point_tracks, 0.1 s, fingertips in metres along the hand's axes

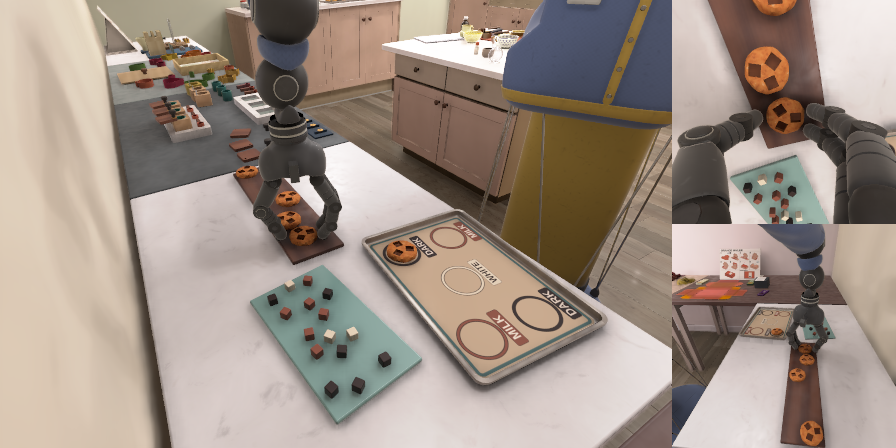R -65 6 695, 5 81 58, 99 -14 10, 56, tips 0 -40 177, 15 39 178, -15 38 178. Camera 1219, -5 -82 -58
0: (292.6, 169.0, 0.626)
1: (280.1, 229.1, 0.691)
2: (320.2, 223.6, 0.699)
3 thumb: (0.000, -0.040, 0.177)
4 index: (0.015, 0.039, 0.178)
5 middle: (-0.015, 0.038, 0.178)

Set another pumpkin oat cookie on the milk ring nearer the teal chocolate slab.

0: (293.4, 170.2, 0.627)
1: (280.5, 230.2, 0.692)
2: (320.8, 224.7, 0.700)
5 middle: (-0.015, 0.039, 0.178)
